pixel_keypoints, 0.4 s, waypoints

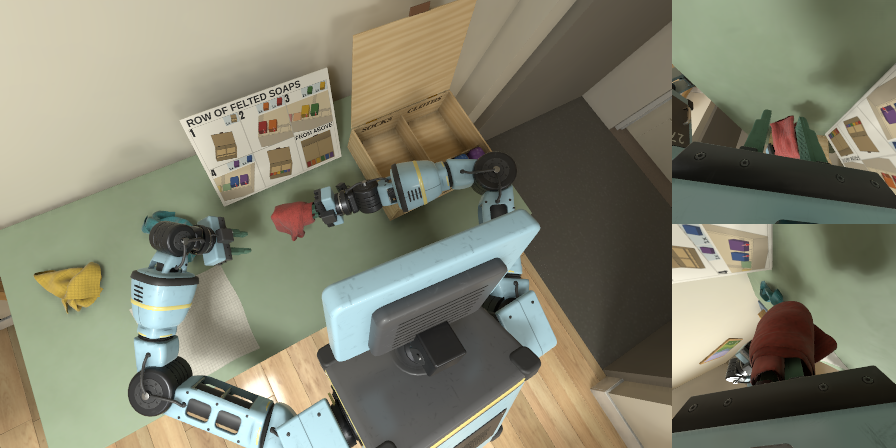R -110 -21 961, -95 25 21, 32 59 74, 4. L -245 50 917, 50 9 86, -27 -93 26, 36. Base. Camera 1868, 10 -30 -95

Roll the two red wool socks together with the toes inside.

R503466497460479493464484497 L371524500406513500410542500 B500500500
